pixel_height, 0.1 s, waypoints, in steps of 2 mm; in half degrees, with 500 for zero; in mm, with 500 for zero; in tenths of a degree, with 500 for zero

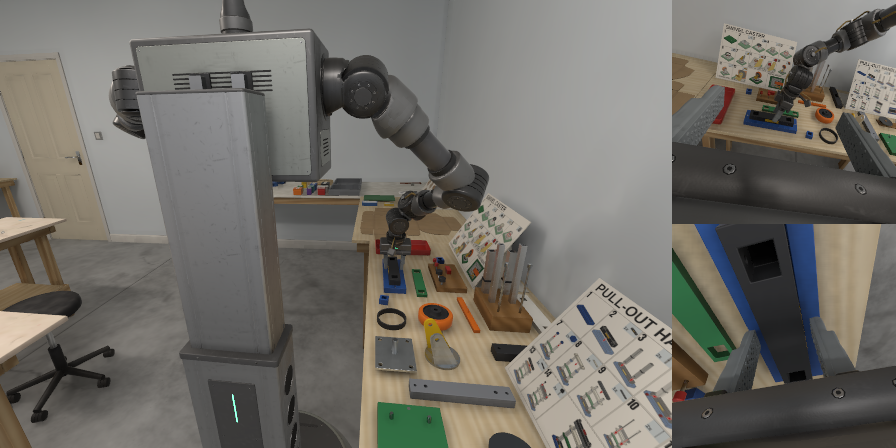R 214 536 1044, 3 97 25, -99 0 12, 50. L -216 165 1132, 98 15 -13, -13 0 -99, 110. Base. Camera 1353, -1 33 95, 100 2 0

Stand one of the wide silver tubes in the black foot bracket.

R404248445501501500485 L278167594499500500500 B501500500
